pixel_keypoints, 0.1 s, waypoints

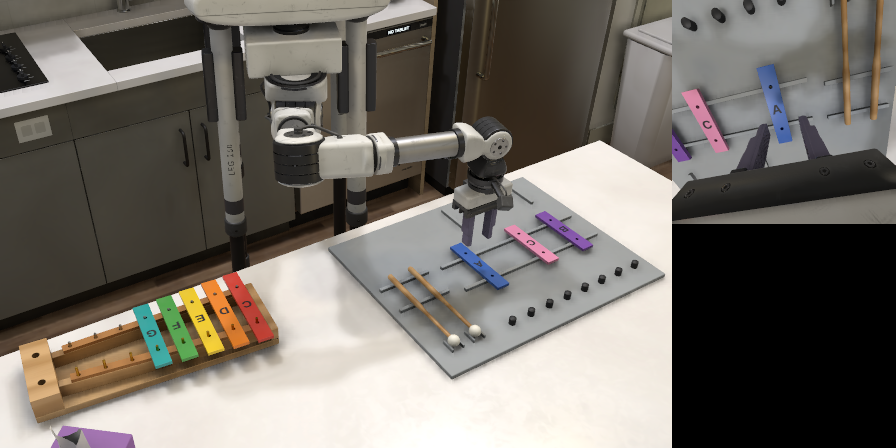R 286 23 1562, 0 81 58, -86 29 -42, 41. Base. Camera 1041, 0 -81 -59

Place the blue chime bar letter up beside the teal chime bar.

R650466519655532518631545518 B500500500
